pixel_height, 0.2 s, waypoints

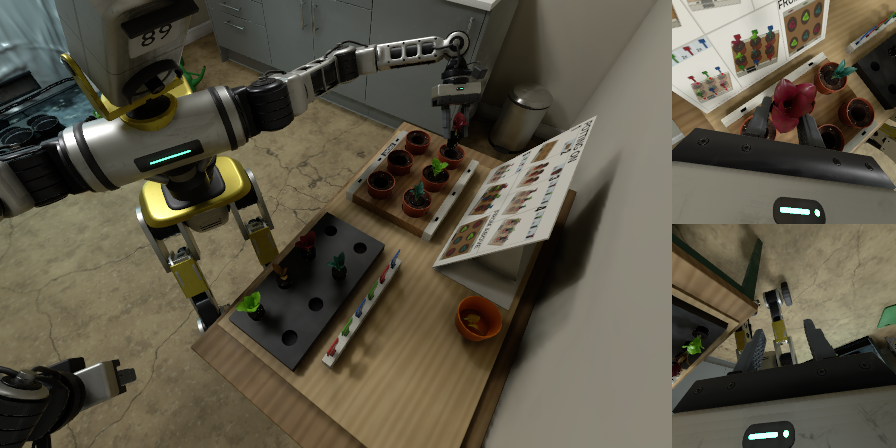R -364 574 105, -14 94 31, -91 0 -42, 54. L 313 562 707, 8 76 -64, -99 0 -12, 35. Base. Camera 748, 0 81 59, 100 0 0

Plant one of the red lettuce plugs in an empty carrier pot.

R107384174 L457132160501495500497 B500500500
